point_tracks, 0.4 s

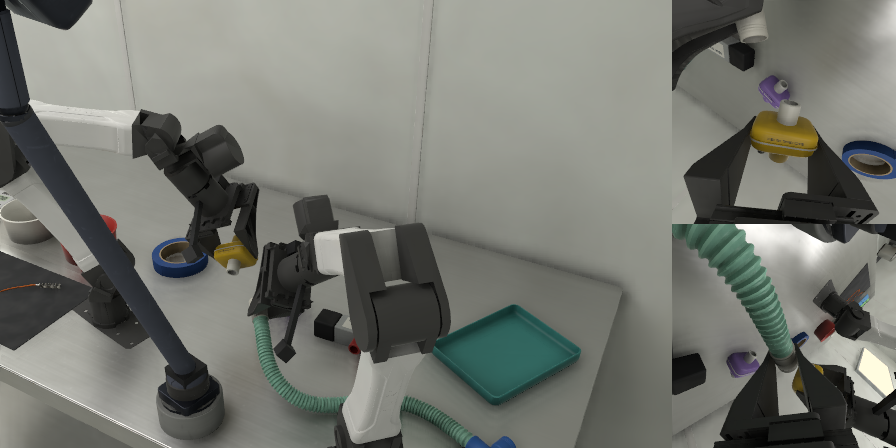R -125 147 1136, -60 30 74, -79 -29 -53, 27. L -173 56 1210, 46 62 64, -88 19 44, 68. Camera 1672, 1 -86 -52
0: (300.4, 296.1, 1.047)
1: (270.9, 315.6, 1.148)
2: (246.4, 309.2, 1.123)
10: (195.9, 211.6, 1.133)
11: (215.8, 259.2, 1.229)
12: (256.9, 250.8, 1.190)

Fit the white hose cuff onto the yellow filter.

0: (318.0, 298.0, 1.055)
1: (276.7, 306.2, 1.151)
2: (259.7, 299.1, 1.128)
10: (198.6, 225.3, 1.126)
11: (232.5, 269.0, 1.217)
12: (265.9, 252.1, 1.181)
